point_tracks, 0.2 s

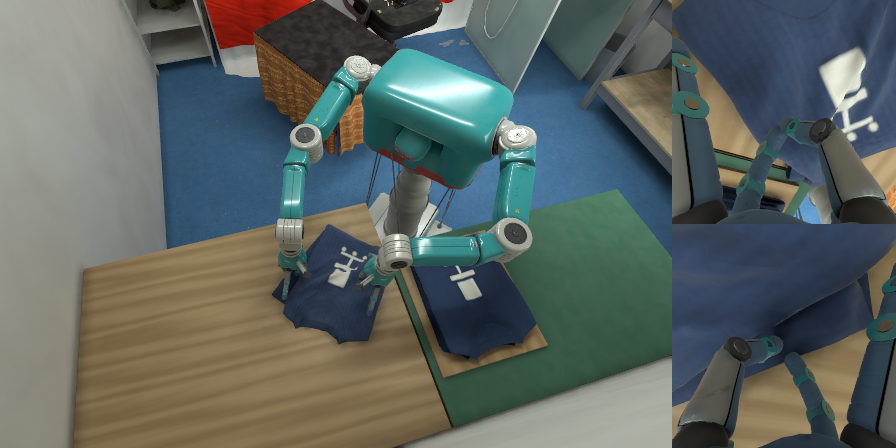R -135 151 1189, -5 61 79, -98 -19 8, 8, tips 0 -11 123, 95 0 110, 0 10 123, -94 0 110. L 96 171 1097, -24 49 84, -97 -17 -18, 0, tips 0 5 123, 90 0 114, 0 -6 123, -87 0 116. Base. Camera 1132, 0 -50 -86
0: (290.5, 249.7, 1.095)
1: (296.4, 271.8, 1.188)
2: (287.9, 270.1, 1.191)
3: (0.000, -0.011, 0.123)
4: (0.095, 0.000, 0.110)
5: (0.000, 0.010, 0.123)
6: (-0.094, 0.000, 0.110)
10: (382.6, 265.7, 0.996)
11: (364.9, 281.4, 1.095)
12: (371.5, 282.4, 1.099)
13: (0.000, 0.005, 0.123)
14: (0.090, 0.000, 0.114)
15: (0.000, -0.006, 0.123)
16: (-0.087, 0.000, 0.116)
base: (0.000, 0.000, 0.000)

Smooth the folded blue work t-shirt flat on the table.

0: (289.8, 250.4, 1.098)
1: (295.9, 272.2, 1.192)
2: (287.3, 270.5, 1.194)
4: (0.096, 0.000, 0.109)
6: (-0.097, 0.000, 0.108)
13: (0.000, 0.003, 0.121)
14: (0.091, 0.000, 0.113)
15: (0.000, -0.002, 0.121)
16: (-0.086, 0.000, 0.116)
